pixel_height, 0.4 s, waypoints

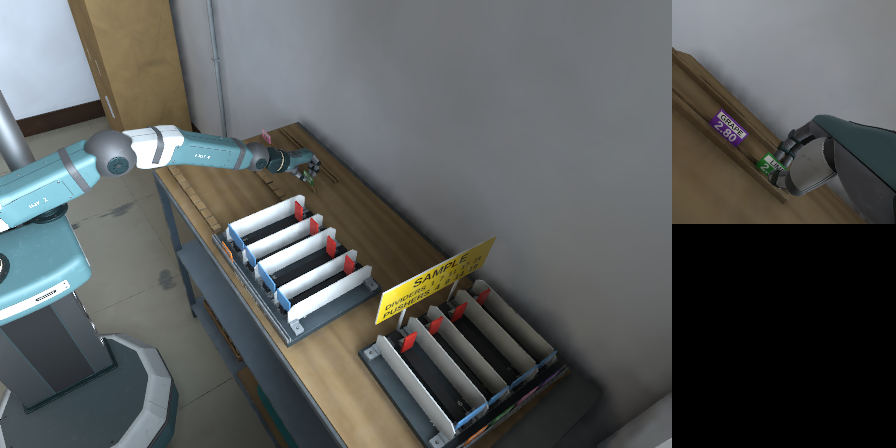R -21 901 1082, 31 93 20, 74 -37 56, 13, tips 15 33 124, 24 61 125, 6 61 125. Base. Camera 948, 5 72 70, 100 -7 0

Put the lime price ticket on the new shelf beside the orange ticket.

R307174046500500500492t500504500i500496500m500495500 B500500500
